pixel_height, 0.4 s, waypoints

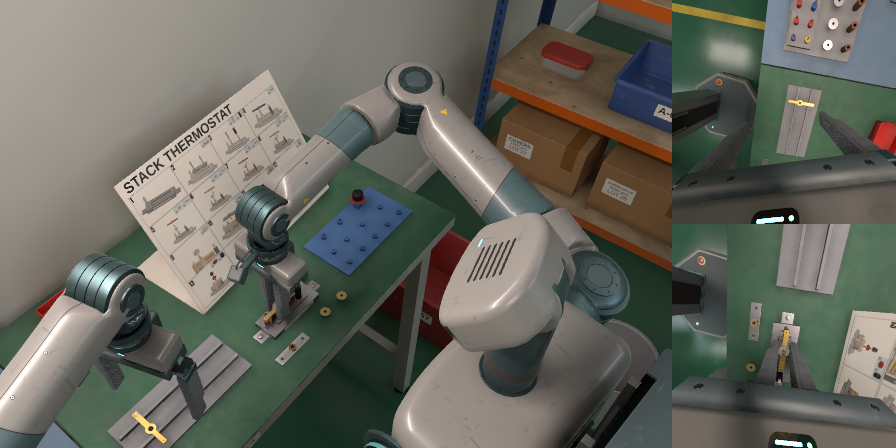R -119 985 678, 0 100 0, -78 0 63, 18. L -271 855 438, 0 100 0, -94 0 35, 128. Base. Camera 1026, -1 74 67, 100 1 0

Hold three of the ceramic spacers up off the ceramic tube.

R276304048500500500491 L155393171 B500500500
